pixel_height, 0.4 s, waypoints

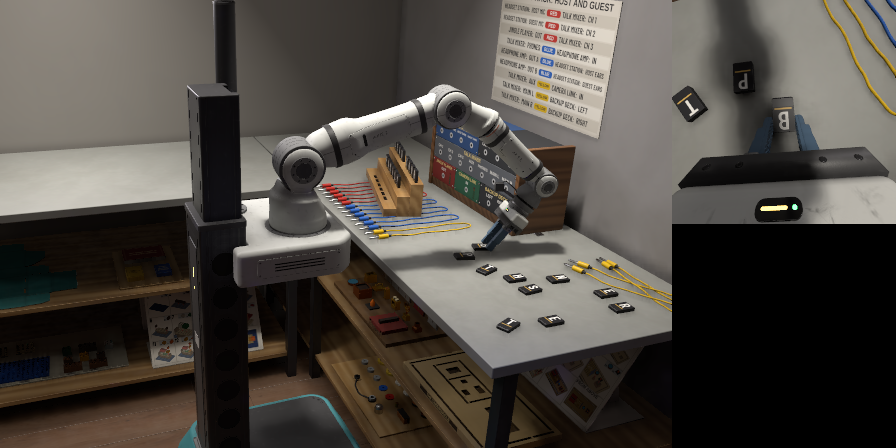R 454 780 1813, -57 82 -5, -9 -1 100, 31. Base. Camera 796, 1 38 93, 100 -3 0

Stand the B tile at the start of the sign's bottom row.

R488237032500501499491 B500500500
